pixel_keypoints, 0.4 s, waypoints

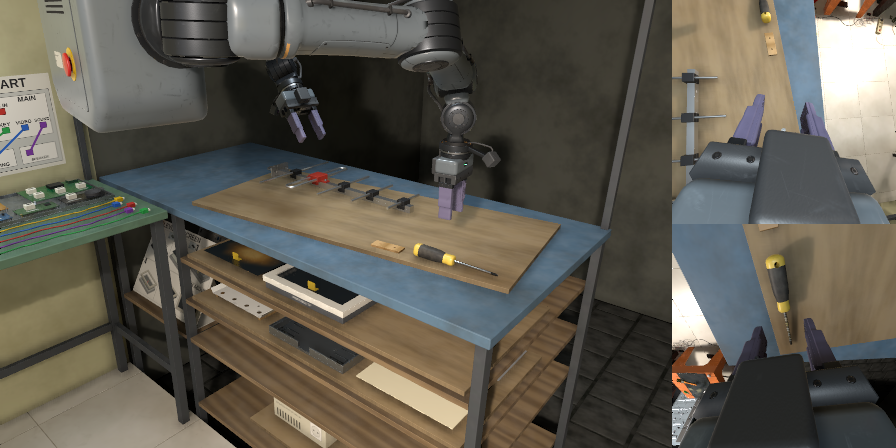R 256 -32 1198, 1 93 37, 57 -31 76, 52. L -65 -232 1397, 39 90 -21, -81 22 -54, 50. Base. Camera 568, 0 -93 -38

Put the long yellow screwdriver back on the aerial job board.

done
